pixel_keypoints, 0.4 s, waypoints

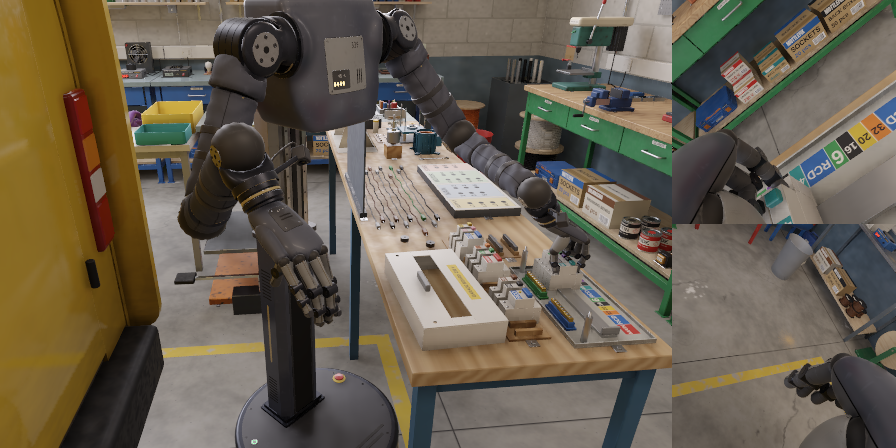R -47 100 703, 0 91 41, 73 28 -62, 96, tips 15 -12 123, 21 106 124, 4 106 125, -13 107 122, -28 104 102. L 566 107 1212, 2 92 40, -100 5 -7, 24, tips 14 -20 124, 15 -73 125, 6 -45 63, -10 -43 56, -22 -42 51. Base. Camera 664, 0 -91 -41

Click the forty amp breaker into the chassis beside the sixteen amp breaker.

R464488500440582500497627500t500500500 L738495498719563498739561499t500503500i500497500m500500500r500500500l500500500 B500500500
